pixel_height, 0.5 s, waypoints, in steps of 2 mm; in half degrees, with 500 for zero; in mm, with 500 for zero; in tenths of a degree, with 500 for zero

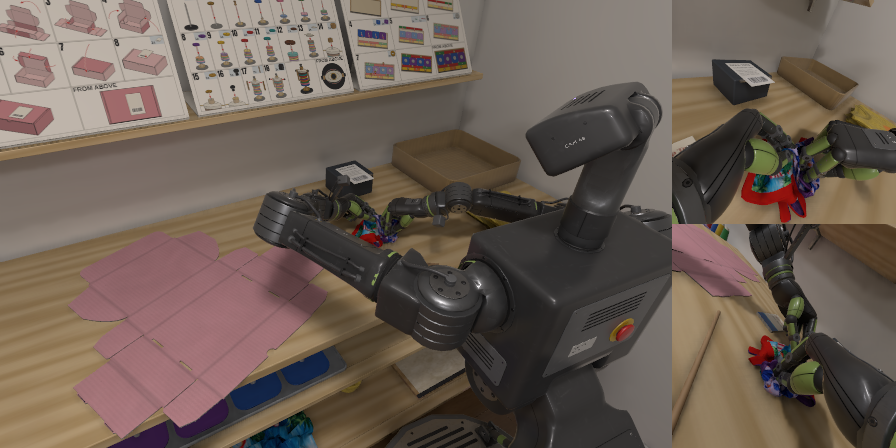R 166 694 970, -32 94 13, -87 -35 36, 0, tips 14 44 124, 24 47 125, 6 52 126, -10 42 56, -22 42 51. L 119 665 999, 82 57 2, 3 0 -100, 0, tips 16 -42 123, 24 -52 126, 6 -49 123, -9 -37 59, -21 -38 54. Base. Camera 1466, 1 57 82, 100 -2 0

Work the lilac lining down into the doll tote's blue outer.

R387233382500500498501t508542473i492480489m499478486r500500500l501499500 L370216400500500500501t506461476i493522488m499517489r500500500l501500500
